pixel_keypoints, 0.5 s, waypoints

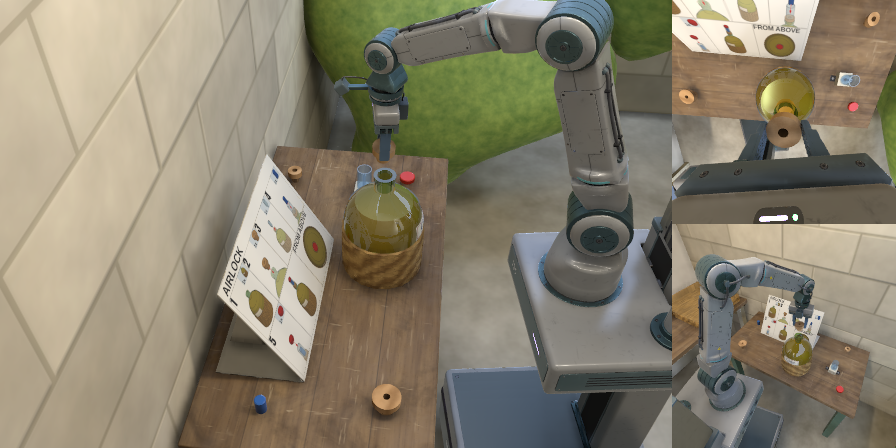R 99 -162 1446, 1 72 70, -2 -70 72, 47. Base. Camera 1952, -2 -72 -70

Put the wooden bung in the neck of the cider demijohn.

R550338523549420524547394520 B500500500
